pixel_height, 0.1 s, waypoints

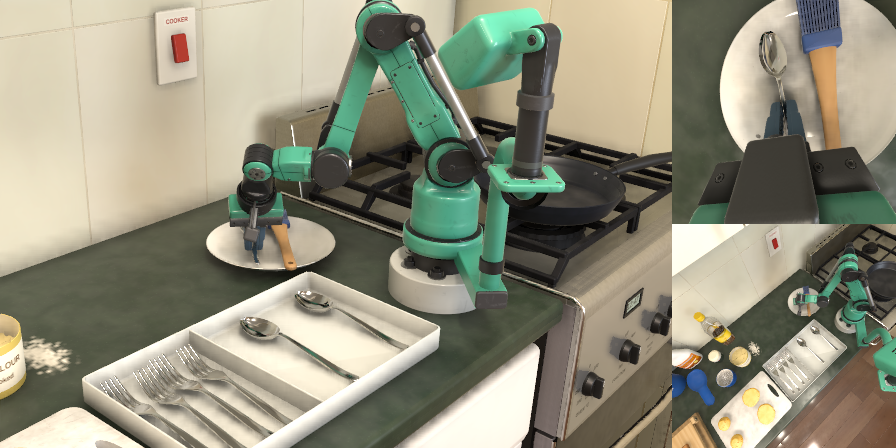R -108 565 1228, -8 88 46, 98 0 17, 5. Camera 591, 1 40 92, 100 -3 0

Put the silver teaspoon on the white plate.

R253242024500500500519
